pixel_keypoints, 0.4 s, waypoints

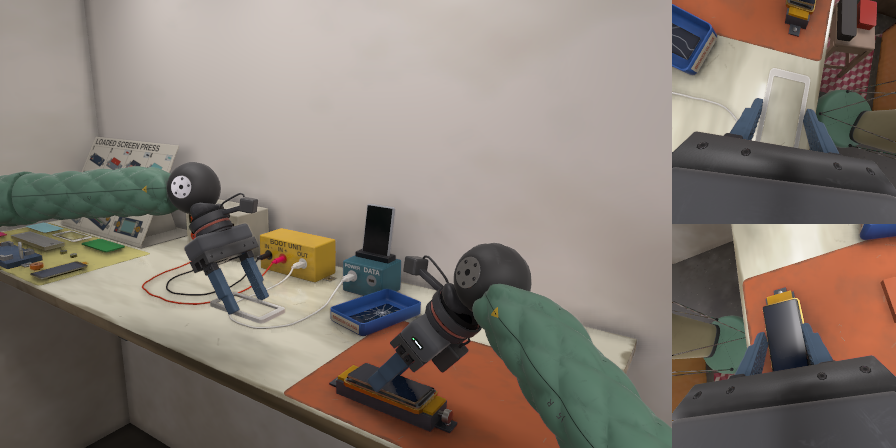R 74 206 745, -53 67 52, 59 -15 79, 49. L -147 124 891, 45 89 -11, -59 20 -78, 58. Camera 1297, 0 -97 -25

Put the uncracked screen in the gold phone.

R607645501542733506564709497 L380514500395620504425601496
